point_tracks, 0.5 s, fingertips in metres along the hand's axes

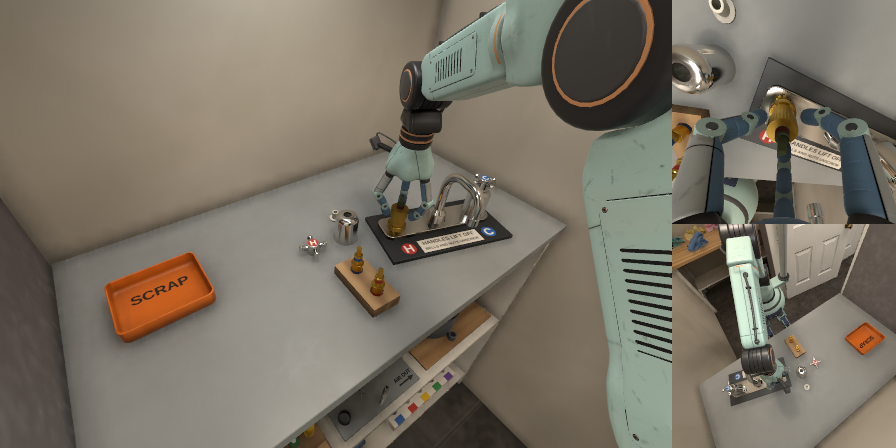R 137 -35 704, -5 76 65, 97 -12 22, 45, tips 0 -30 146, 26 15 147, -26 15 146. Base. Camera 490, 5 -76 -64
0: (410.6, 156.2, 0.627)
1: (385.2, 208.3, 0.697)
2: (413.4, 205.0, 0.711)
3 thumb: (0.000, -0.030, 0.146)
4 index: (0.026, 0.015, 0.147)
5 middle: (-0.026, 0.015, 0.146)
base: (0.000, 0.000, 0.000)

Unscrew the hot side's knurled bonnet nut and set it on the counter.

0: (410.6, 156.1, 0.627)
1: (387.9, 202.3, 0.714)
2: (411.5, 211.0, 0.694)
3 thumb: (0.000, -0.026, 0.146)
4 index: (0.021, 0.012, 0.147)
5 middle: (-0.022, 0.013, 0.146)
